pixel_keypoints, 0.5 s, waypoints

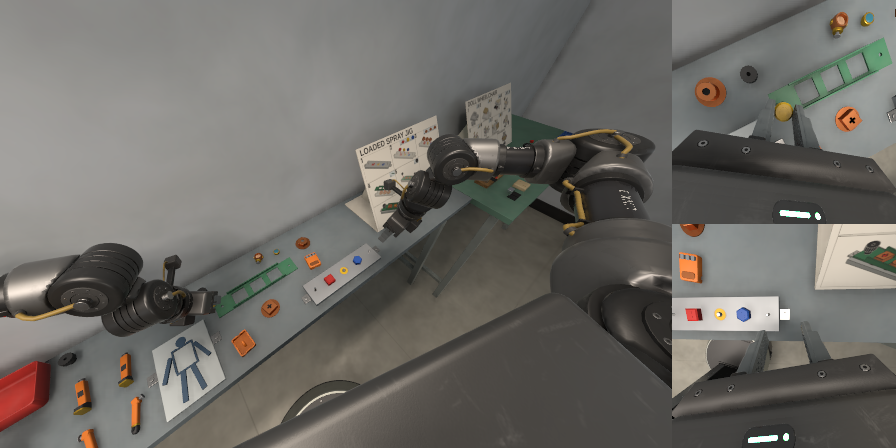R 156 25 676, -24 49 84, 64 -57 52, 46. L -324 195 576, 0 27 96, 100 0 0, 25. Base. Camera 631, 0 -67 -74

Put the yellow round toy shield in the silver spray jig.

R570479500 L402587563429590546422587551 B500500500
